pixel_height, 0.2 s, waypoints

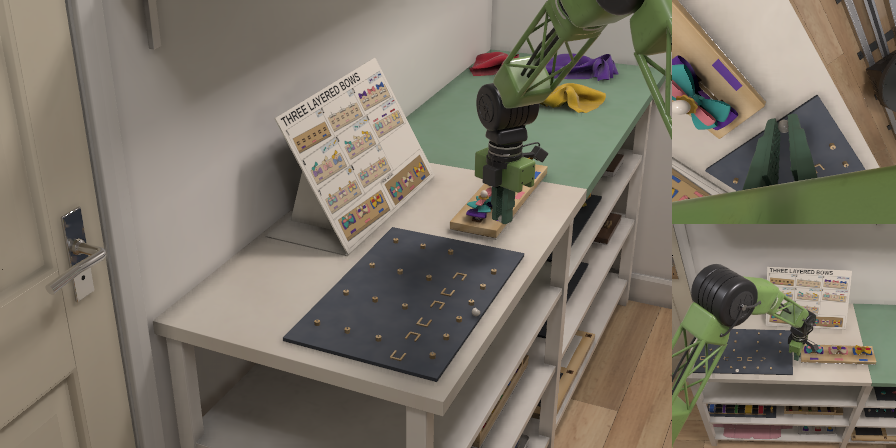R 295 854 1684, 0 100 -1, 65 -1 -76, 13. Base. Camera 910, -1 45 89, 100 3 0

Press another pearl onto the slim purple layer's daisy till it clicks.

R502203070501500500487 B500500500
